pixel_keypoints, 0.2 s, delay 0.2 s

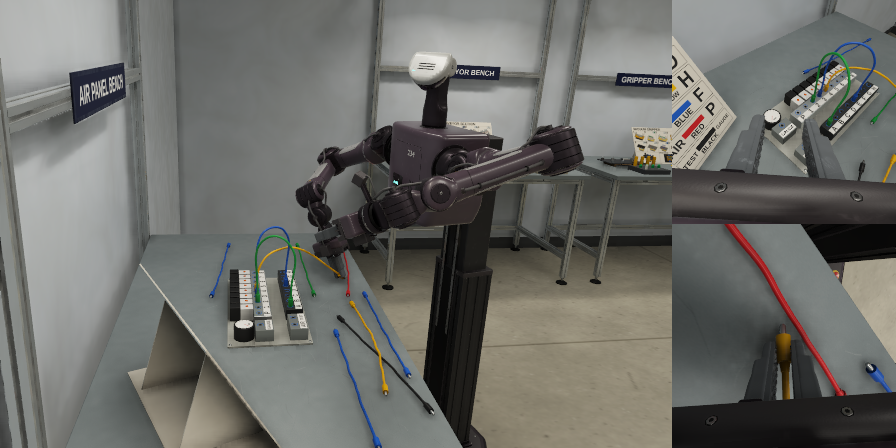R 13 166 1883, 32 94 14, 83 -20 -52, 12. L -21 23 1257, -72 26 65, 61 -21 76, 33. Base. Camera 742, 5 -95 -30

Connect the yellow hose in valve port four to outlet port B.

R490518487499570485504569488 L530493500 B500500500
